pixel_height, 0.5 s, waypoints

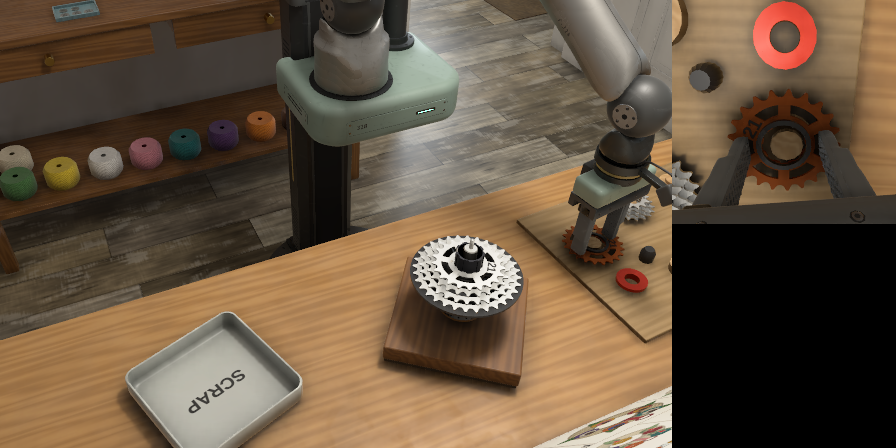R 380 680 737, 0 100 0, -85 0 -52, 54. Base. Camera 711, 0 66 75, 100 0 0

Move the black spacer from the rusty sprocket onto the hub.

R596231043500500500446
